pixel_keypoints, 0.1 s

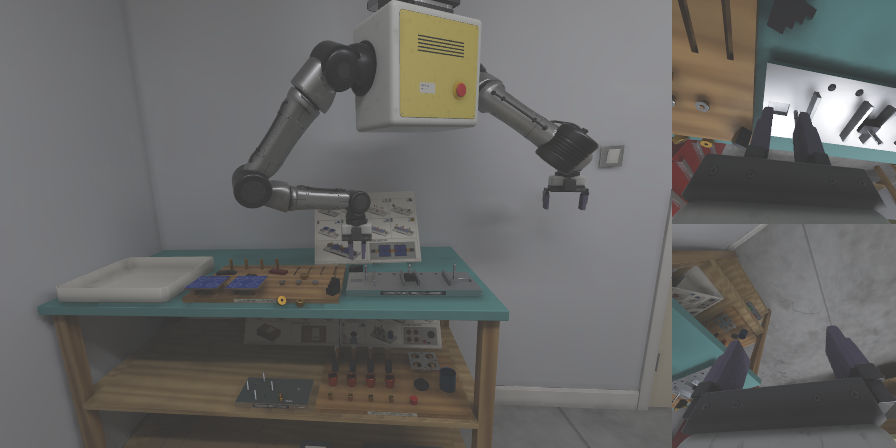R 789 -63 1094, 4 98 20, 93 4 -37, 94. L 70 98 1037, 4 98 20, 99 -2 -10, 28. Base. Camera 1228, -4 -98 -20

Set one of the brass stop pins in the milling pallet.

R729419500706471500745472500 L500489527509541527494541527 B500500500
